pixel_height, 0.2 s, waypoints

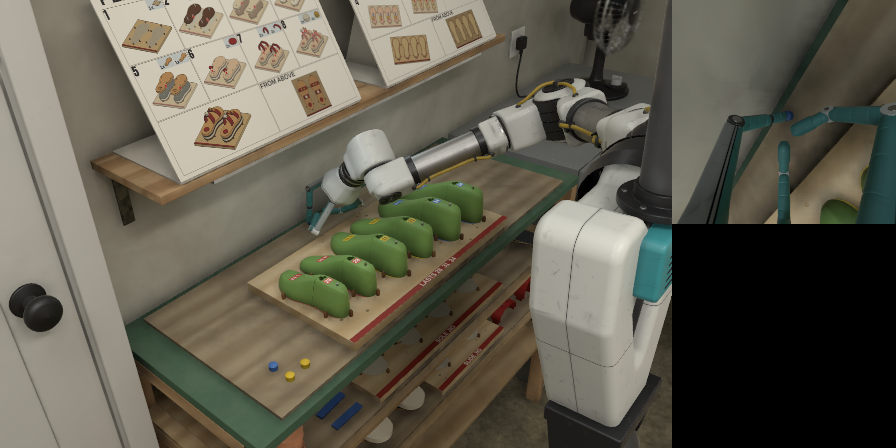R -96 763 1258, -48 76 44, 57 65 -51, 8, tips 0 0 199, 14 8 146, -14 8 146. Base. Camera 785, -3 53 85, 100 5 0

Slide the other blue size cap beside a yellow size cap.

R294230017499500500502t500503499i500500500m500500500 B500500500
